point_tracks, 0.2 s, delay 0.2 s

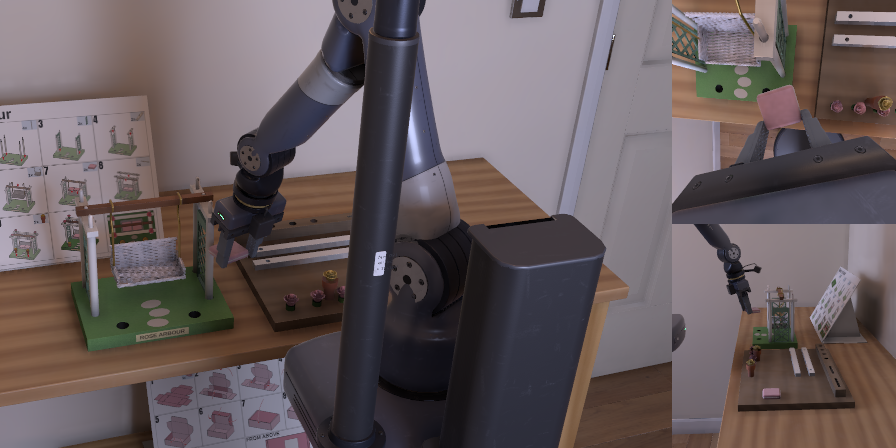R -163 49 1646, -26 72 64, 74 -27 61, 49. Base. Camera 1021, 8 -87 -49
0: (251.3, 199.1, 1.569)
1: (219.1, 259.1, 1.625)
2: (252.9, 246.8, 1.668)
base: (0.000, 0.000, 0.000)

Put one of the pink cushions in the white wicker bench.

0: (182.4, 201.9, 1.563)
1: (155.2, 258.6, 1.628)
2: (193.3, 251.1, 1.658)
base: (0.000, 0.000, 0.001)
